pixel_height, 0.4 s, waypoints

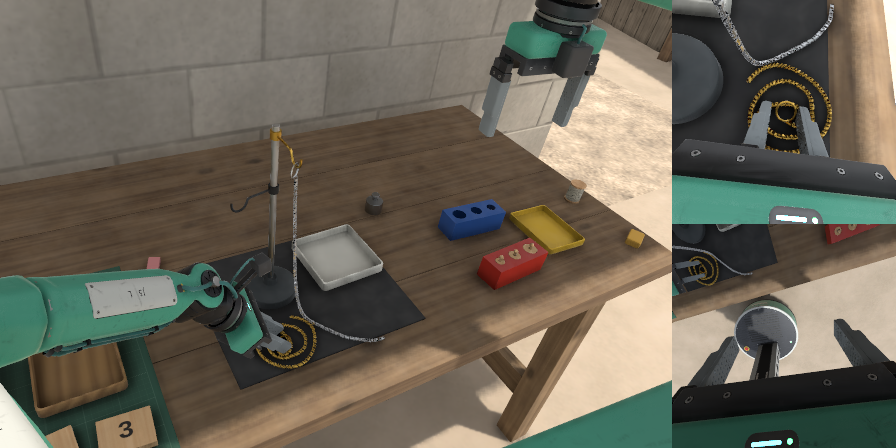R 278 302 625, 0 100 0, 92 0 39, 110. L -22 725 590, 61 74 28, 40 1 -91, 30. Camera 742, 6 62 78, 99 -10 0

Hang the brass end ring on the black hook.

R526119440 L280335017499500500501
